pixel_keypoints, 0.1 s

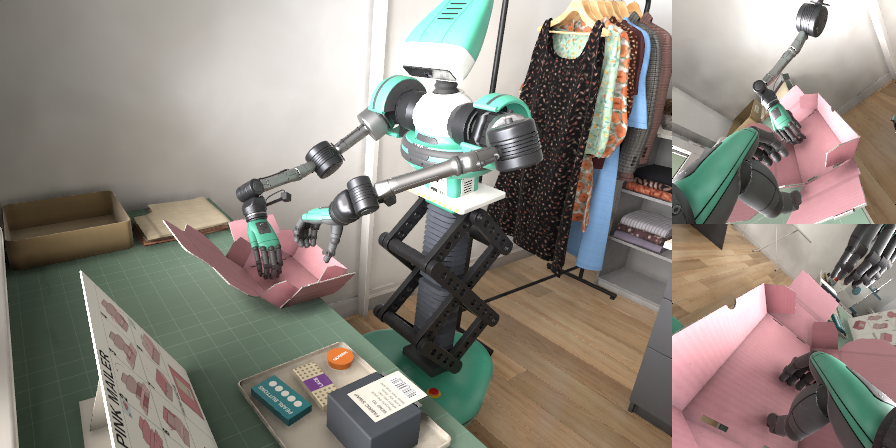R -180 123 1395, -4 92 38, 49 35 -80, 48, tips 15 16 125, 21 78 126, 4 80 126, -13 80 122, -27 82 109. L -39 58 1176, -23 86 45, 58 49 -65, 50, tips 15 -14 125, 21 -79 125, 4 -79 125, -13 -80 122, -27 -82 109. Base. Camera 1440, 3 -92 -39

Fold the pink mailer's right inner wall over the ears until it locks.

R434514507429563510440582506t502496500i500507500m500498500r500500500l500500500 L481472508477555494462531505t500500500i500499500m500500500r500500500l500500500 B500500500
